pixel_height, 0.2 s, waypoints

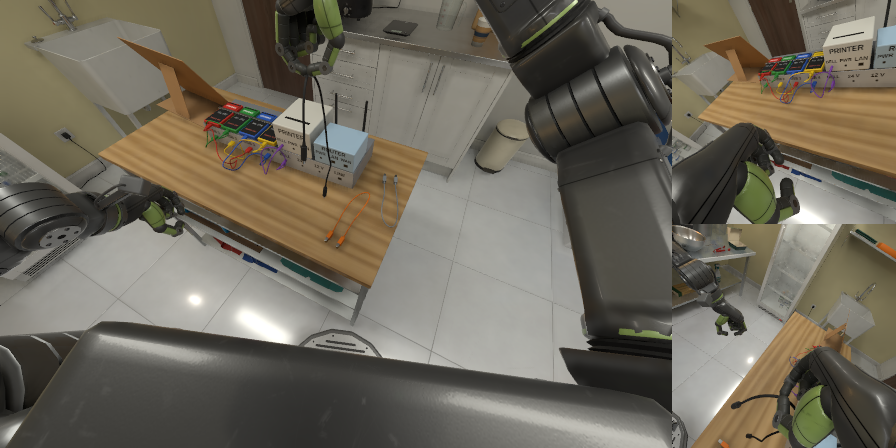R -43 166 374, -7 98 -17, -93 -1 37, 0, tips 18 38 106, 19 51 108, 7 45 64, -10 43 56, -22 42 51. L -333 409 274, 24 97 7, 32 -1 -95, 9, tips 18 -30 106, 18 -64 108, 6 -43 74, -10 -40 67, -21 -39 59. Base. Head 7 57. Camera 604, 0 84 55, 100 0 0

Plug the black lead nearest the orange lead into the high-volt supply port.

R306077439500500500501t501505498i501495497m500500499r500500500l501499501 L184220193500504504503t500503500i500498500m500500500r500500499l501500500 B500500500
